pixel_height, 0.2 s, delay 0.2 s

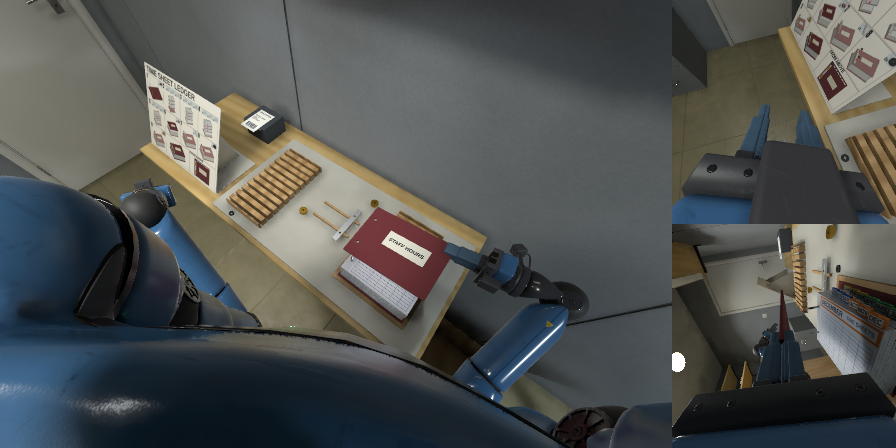R 267 542 244, -82 14 55, 14 99 -5, 4. L -484 538 411, -51 58 64, 85 21 48, 36. Base. Head 17 60. Camera 742, 0 86 50, 100 0 0

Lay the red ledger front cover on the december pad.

R439262156496500503496 L153192204 B500500500
